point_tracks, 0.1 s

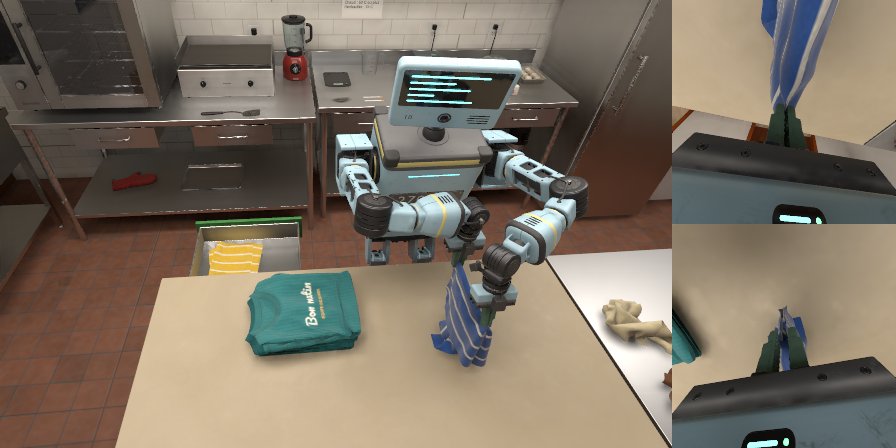R 391 124 1316, -2 75 66, 99 -9 13, 13. L 419 273 1142, 0 87 50, 99 -6 12, 3. Base. Camera 2004, 3 -75 -67
0: (465.2, 234.0, 1.237)
1: (451.8, 262.0, 1.314)
2: (461.5, 261.0, 1.318)
10: (493.7, 286.9, 1.083)
11: (489.1, 320.6, 1.144)
12: (481.4, 321.3, 1.141)
base: (0.000, 0.000, 0.000)

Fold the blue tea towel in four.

0: (465.1, 234.2, 1.237)
1: (452.7, 262.0, 1.314)
2: (460.5, 261.2, 1.318)
10: (493.7, 286.9, 1.083)
11: (488.7, 320.7, 1.144)
12: (481.9, 321.3, 1.141)
